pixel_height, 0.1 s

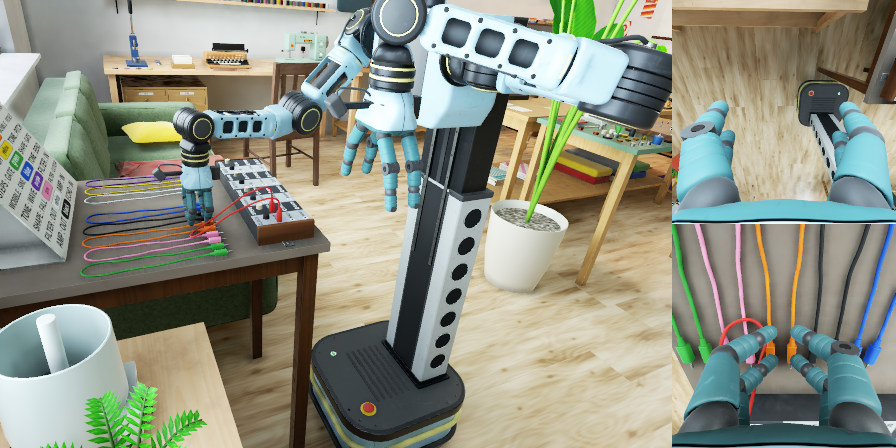R -291 490 945, -2 100 0, -45 -1 90, 13, tips 19 -15 131, 19 15 131, -19 15 131, -19 -15 131. L 80 234 598, 0 100 0, -43 0 90, 112, tips 19 66 131, 19 -66 131, -19 -66 131, -19 66 131. Base. Camera 525, 4 46 89, 100 -8 0

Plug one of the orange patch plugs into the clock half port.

R199220031500500500501t500500500i500500500m500500500r500500500 L377181291 B500500500
